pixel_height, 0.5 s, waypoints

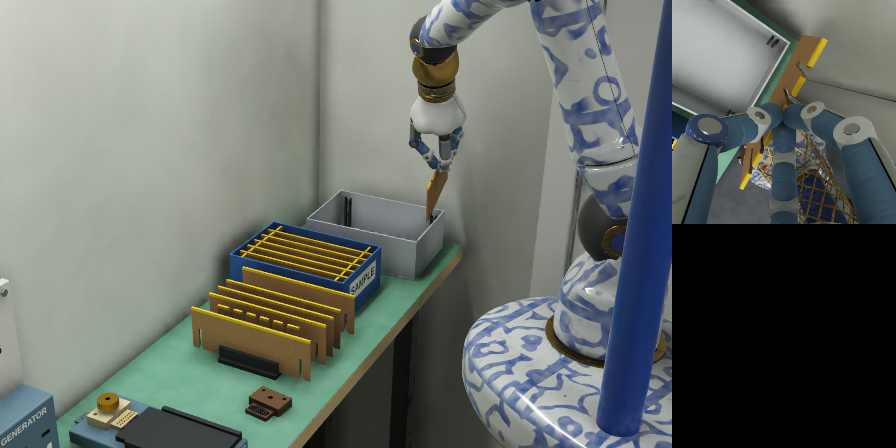R 188 608 1525, 13 93 33, 93 0 -37, 1, tips 0 -10 147, 7 4 146, -6 4 146. Base. Camera 808, 1 43 90, 100 -2 0

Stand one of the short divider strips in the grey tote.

R445159201501506500499t500510496i493492495m506493496 B500500500
